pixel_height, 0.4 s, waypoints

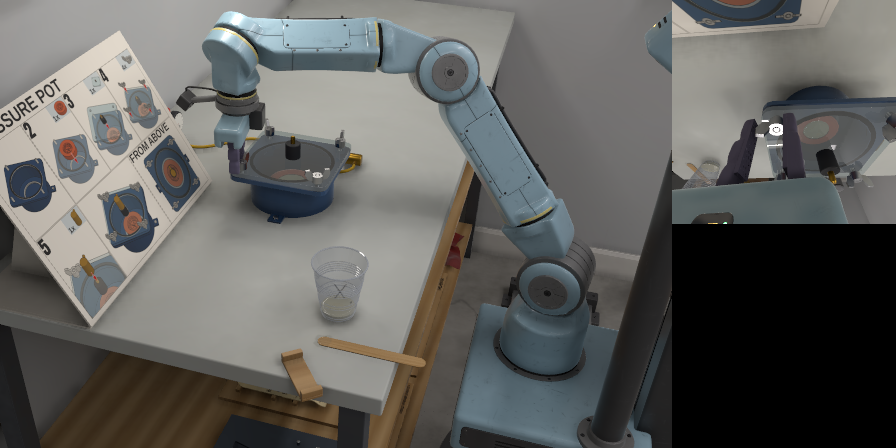R -142 638 1171, -1 100 1, 11 -1 99, 29. Camera 732, 2 55 84, 100 -3 0

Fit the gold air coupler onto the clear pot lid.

R240155096499498499510
